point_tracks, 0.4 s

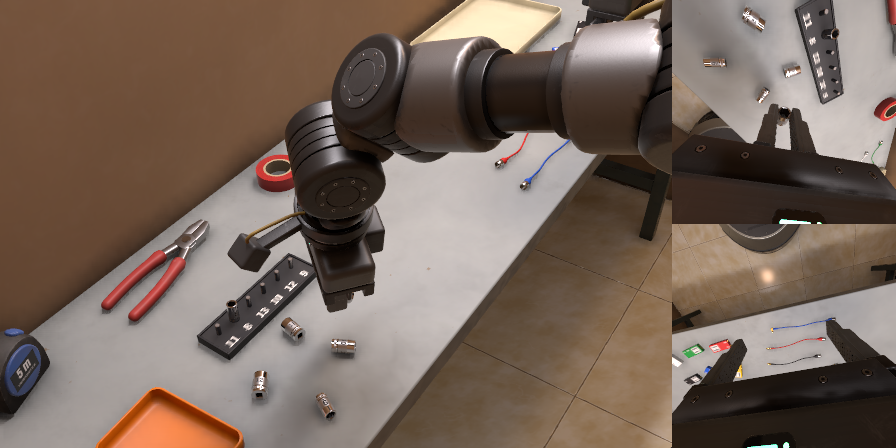R 347 -199 952, 6 76 65, -59 55 -59, 110. L -3 68 776, -1 57 82, -27 -79 55, 17. Camera 1429, -6 -76 -65
0: (628.0, -27.6, 0.874)
1: (628.7, 44.0, 0.990)
2: (589.5, 87.9, 0.914)
10: (332.6, 221.9, 0.678)
11: (327.3, 274.0, 0.786)
12: (337.1, 304.3, 0.766)

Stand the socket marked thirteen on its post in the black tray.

0: (627.7, -27.4, 0.875)
1: (628.4, 44.1, 0.991)
2: (589.3, 88.0, 0.914)
10: (336.5, 206.4, 0.698)
11: (295.9, 266.9, 0.792)
12: (299.0, 283.3, 0.781)
